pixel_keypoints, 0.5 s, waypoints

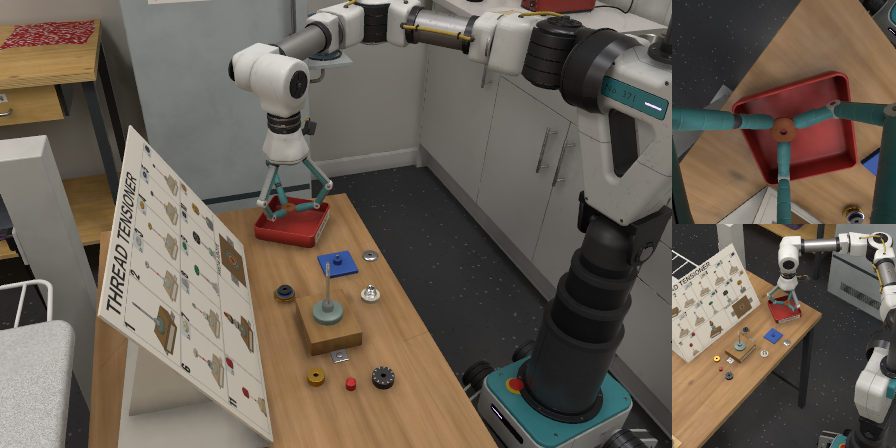R -93 -8 1104, -1 81 58, 47 51 -71, 24, tips 0 -19 166, 16 9 166, -16 9 166. Camera 640, 1 -81 -58

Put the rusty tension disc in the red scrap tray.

R450425508450495502456507512t500508496i492494496m509494495
